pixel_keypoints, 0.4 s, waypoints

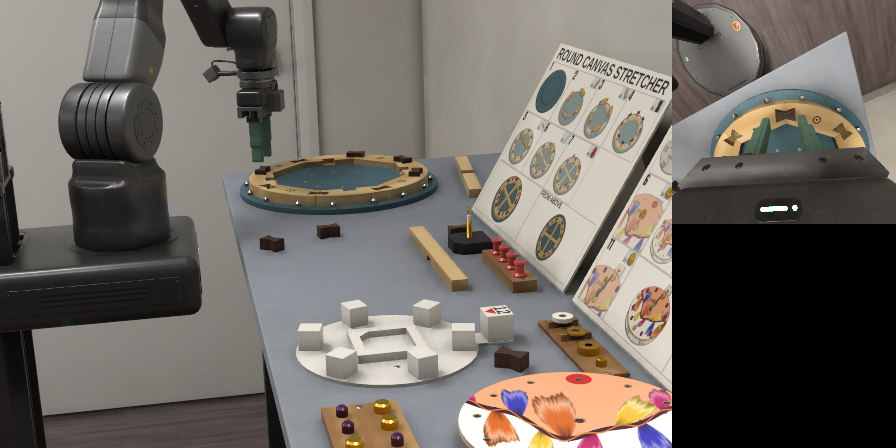R -135 -130 2035, 5 96 27, 22 -27 94, 39. Base. Camera 488, -5 -96 -27

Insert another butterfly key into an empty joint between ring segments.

R425300418433412417426400423 B500500500
